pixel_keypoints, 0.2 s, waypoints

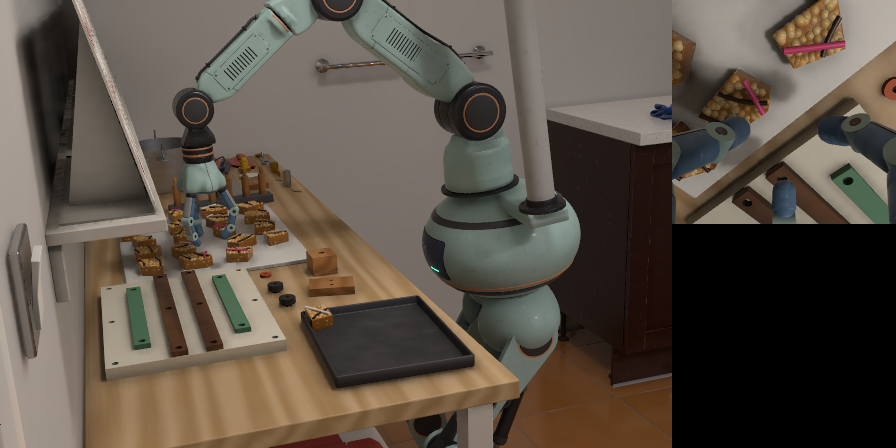R -257 20 1701, 6 96 28, 57 20 -80, 53, tips 0 -35 146, 30 17 146, -30 18 147. Base. Camera 1418, -6 -96 -28

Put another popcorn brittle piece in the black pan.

R352423527346503524370512528t500501500i500500500m500500500 B500500500
